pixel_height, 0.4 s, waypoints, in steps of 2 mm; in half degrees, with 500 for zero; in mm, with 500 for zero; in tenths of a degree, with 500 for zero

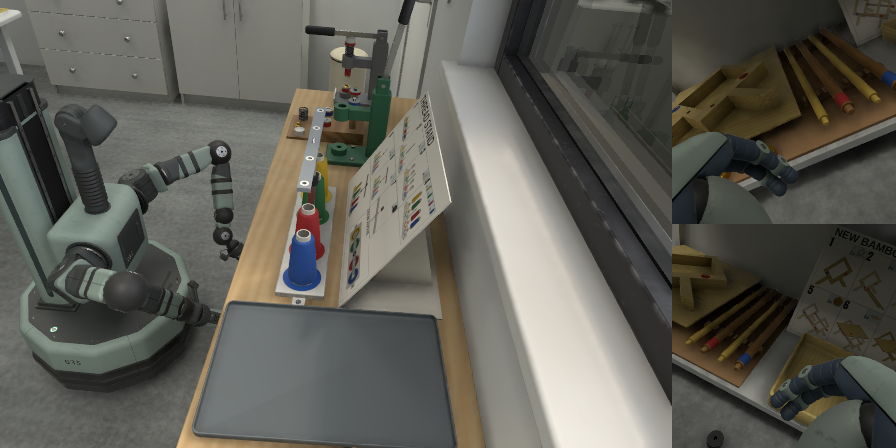R -268 1184 968, -1 86 51, 99 7 -10, 41, tips 12 12 105, 20 66 105, 5 66 105, -9 34 56. L -226 1281 1242, 6 92 -38, -98 -1 -18, 42, tips 13 -12 104, 20 -66 105, 5 -67 105, -8 -34 56. Base. Camera 1430, 4 62 78, 100 -7 0

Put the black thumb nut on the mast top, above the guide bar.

R227303161546465500499t500500500i500499500m500500500r500500500 L253306061509485502501t500500500i500500500m500500499r500500500 B500500500
